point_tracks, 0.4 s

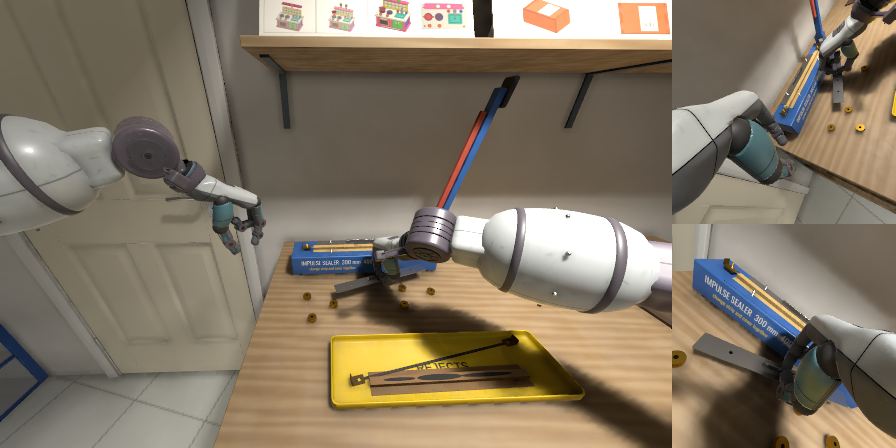R 130 150 633, -3 85 53, -20 -52 83, 0, tips 24 48 133, 28 68 135, 9 55 79. L -214 42 526, 0 90 44, -64 34 -69, 14, tips 22 -33 153, 23 -82 154, 9 -54 93. Base. Head 14 26. Camera 449, 0 -90 -44
0: (387.4, 242.1, 0.570)
1: (382.3, 278.8, 0.625)
2: (379.6, 273.7, 0.641)
3: (0.024, 0.048, 0.133)
4: (0.028, 0.068, 0.135)
5: (0.009, 0.055, 0.079)
10: (233.8, 192.0, 0.474)
11: (237.0, 244.0, 0.514)
12: (250.5, 238.2, 0.538)
13: (0.022, -0.033, 0.153)
14: (0.023, -0.082, 0.154)
15: (0.009, -0.054, 0.093)
base: (0.000, 0.000, 0.000)
head: (0.243, 0.453)

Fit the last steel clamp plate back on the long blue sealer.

0: (383.5, 215.5, 0.557)
1: (378.7, 255.3, 0.612)
2: (376.8, 250.6, 0.629)
3: (0.027, 0.067, 0.122)
4: (0.032, 0.049, 0.123)
5: (0.009, 0.055, 0.078)
10: (233.7, 192.0, 0.474)
11: (236.9, 244.1, 0.514)
12: (250.5, 238.2, 0.538)
14: (0.022, -0.082, 0.154)
